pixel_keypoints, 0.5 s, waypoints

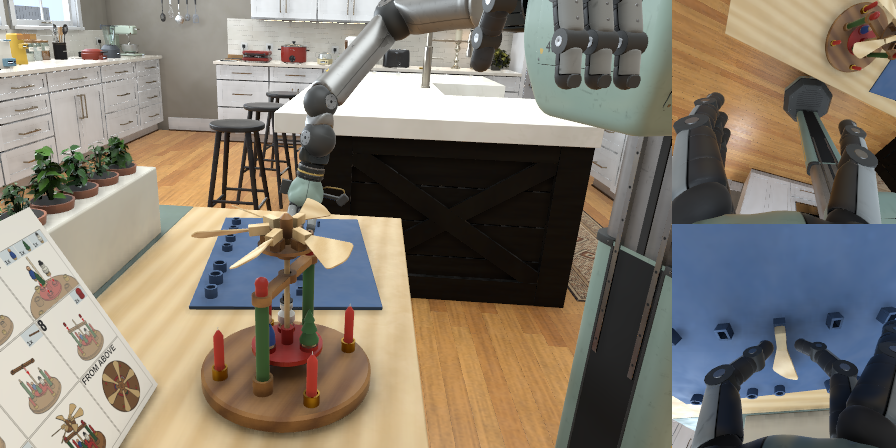R -93 35 1228, -23 94 26, 7 28 -96, 24, tips 0 -22 145, 23 103 129, 0 20 146, -23 102 129. L 152 -129 419, -3 94 34, -27 -33 90, 126, tips 0 76 145, 23 -74 147, 0 -74 147, -23 -74 147. Base. Camera 493, 3 -94 -34

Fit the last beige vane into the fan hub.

R471448501459519498458526503t500502499i500500500m500497499r500500501 L722080499646245499761260499 B500500500
